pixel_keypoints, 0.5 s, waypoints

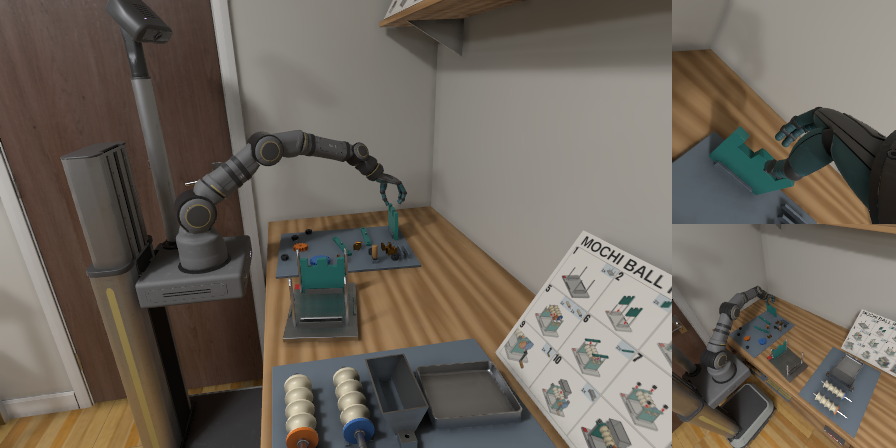R 199 -79 1371, 15 91 37, 98 -17 2, 30, tips 13 18 105, 20 60 106, 6 61 105. Base. Camera 1391, -5 -93 -37

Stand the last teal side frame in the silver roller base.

R552432510550483510561479510t500500500i500500500m500500500 B500500500
